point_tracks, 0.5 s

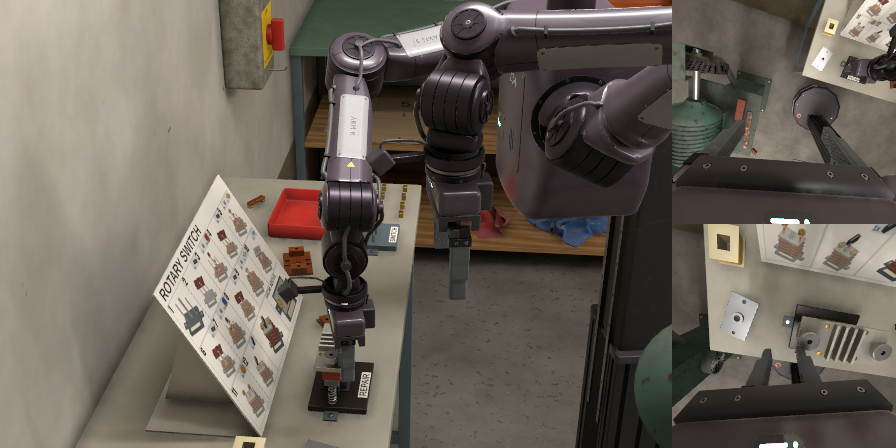R 16 226 1608, 2 88 47, -13 -46 88, 34. L 137 47 1223, 2 88 47, -6 -47 88, 110. Base. Camera 1068, -2 -88 -47
0: (343.9, 301.0, 1.552)
1: (347.2, 375.0, 1.584)
2: (342.6, 355.1, 1.632)
10: (452.0, 172.1, 1.166)
11: (440.7, 235.8, 1.280)
12: (457.3, 290.4, 1.166)
base: (0.000, 0.000, 0.000)

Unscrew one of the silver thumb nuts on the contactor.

0: (336.5, 291.5, 1.576)
1: (339.9, 364.5, 1.609)
2: (335.7, 345.1, 1.656)
10: (451.4, 172.3, 1.166)
11: (440.2, 235.9, 1.280)
12: (456.7, 290.5, 1.166)
